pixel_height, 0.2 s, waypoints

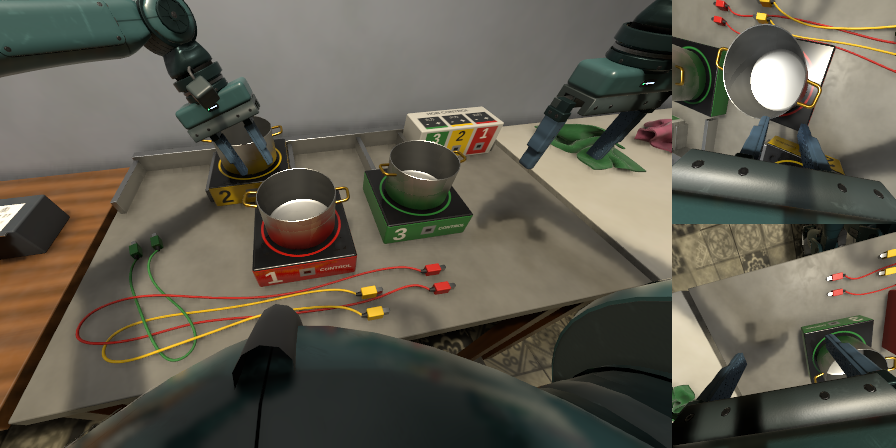R 343 214 326, 0 100 0, -98 0 -20, 110. L -147 266 382, 35 93 -9, -92 32 -23, 40. Base. Head -11 49. Camera 444, 0 75 66, 100 0 0

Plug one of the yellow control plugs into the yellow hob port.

R564153230500500500500 L279159151499499491500 E501500
